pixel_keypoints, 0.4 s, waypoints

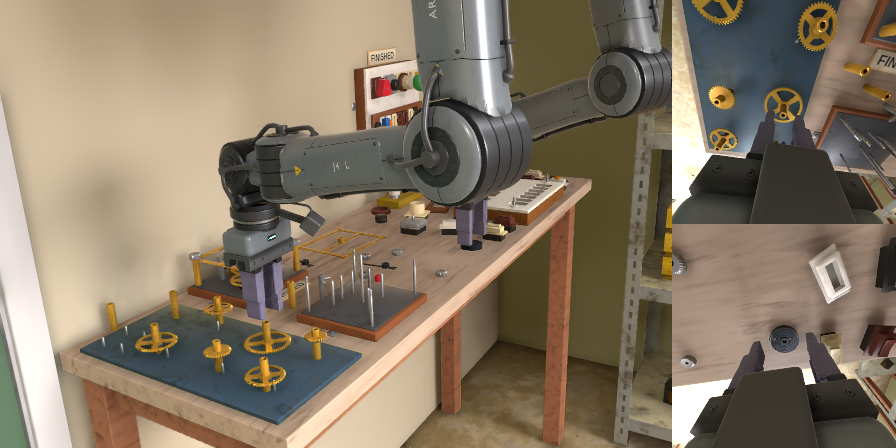R 273 19 1344, 6 95 30, 56 -28 78, 61. L -103 118 968, 6 95 30, 56 -28 78, 27. Base. Camera 455, -6 -95 -30

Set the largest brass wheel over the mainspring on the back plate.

R634437504630527515638518492 L421502500 B500500500
